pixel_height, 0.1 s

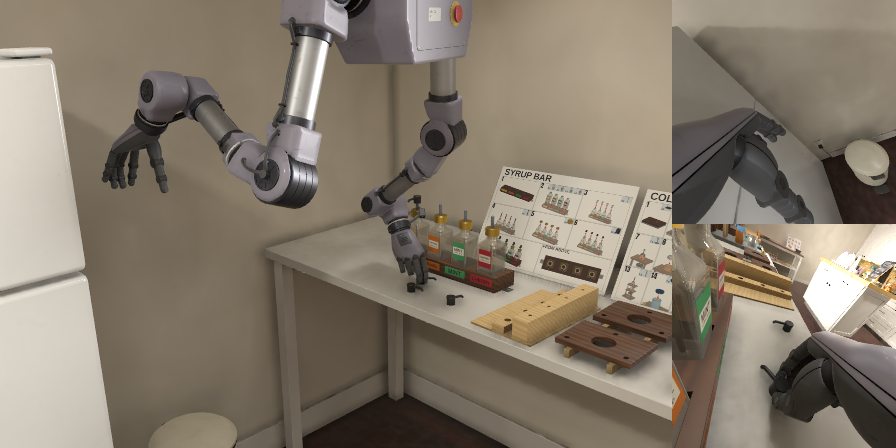R 211 684 1726, 21 98 4, 17 1 -99, 12, tips 15 33 123, 22 63 125, 5 57 125, -11 40 63, -27 38 58. L -409 307 1347, 0 100 0, 82 0 -57, 96, tips 15 12 123, 26 -105 124, 5 -106 125, -16 -106 122, -40 -102 103. Base. Camera 703, -1 29 96, 100 4 0

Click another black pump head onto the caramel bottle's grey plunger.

R419276018500500500488t503523491i499486495m500486493r500500497l500500498 Lt500500500 B500500500
